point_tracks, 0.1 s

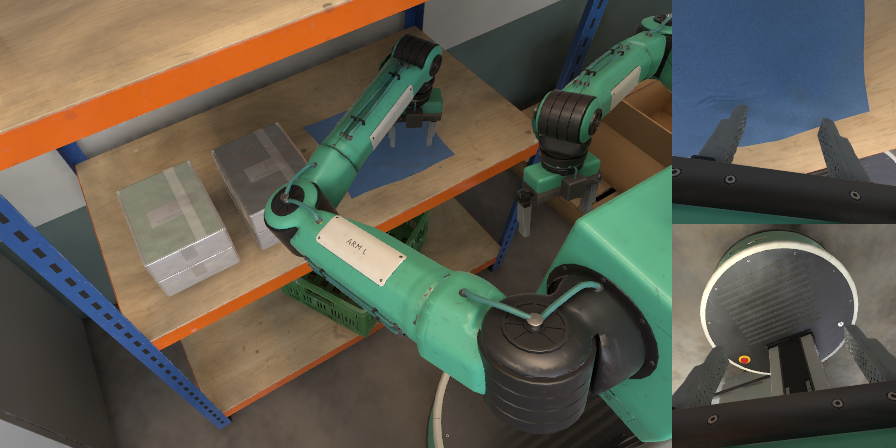R 394 -11 864, 21 73 65, 94 -33 7, 110. L 162 -183 1045, 8 57 82, 100 -3 -7, 67. Camera 1412, -7 -58 -81
0: (560.8, 162.7, 0.786)
1: (520.9, 228.6, 0.860)
2: (586.8, 205.0, 0.869)
10: (412.7, 95.3, 0.947)
11: (429.9, 137.9, 1.042)
12: (389.4, 139.5, 1.049)

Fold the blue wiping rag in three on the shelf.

0: (560.7, 162.7, 0.786)
1: (520.9, 228.6, 0.860)
2: (586.8, 205.0, 0.869)
10: (428.7, 97.3, 0.939)
11: (442.2, 141.5, 1.032)
12: (406.8, 139.3, 1.044)
